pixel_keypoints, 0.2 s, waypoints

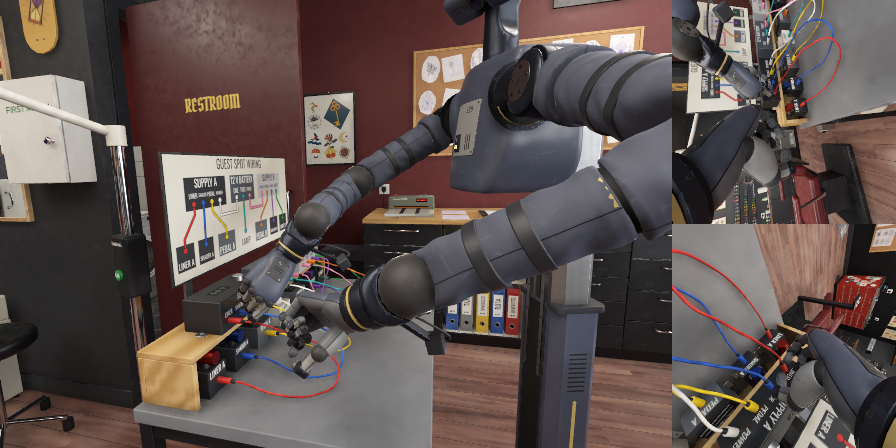R -167 176 746, -53 61 58, -27 53 -81, 8, tips 18 31 107, 18 63 108, 6 44 69, -10 42 60, -22 40 54. L -67 198 513, -70 71 -2, 25 21 -94, 7, tips 18 -31 106, 18 -63 108, 6 -43 74, -10 -40 66, -22 -39 59. Base. Camera 435, -3 -99 -16

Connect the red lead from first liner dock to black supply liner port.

R466565550442605542437615550t499501499i500500499m500499505r500498504l501499503 L511615501453712505451698497t500500500i500500500m500500500r500500500l500500500 B500500500
